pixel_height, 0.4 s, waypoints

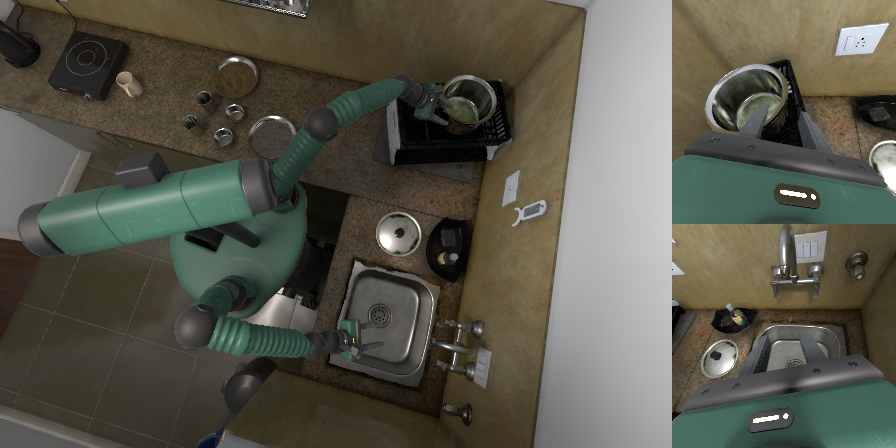R 124 1075 -139, 77 64 3, 4 0 -100, 48. L 394 1038 639, 76 65 1, -27 34 -90, 52. Base. Camera 1445, -1 98 21, 100 1 0

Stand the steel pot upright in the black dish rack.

R377333370500500500500 L445114407 B500500500
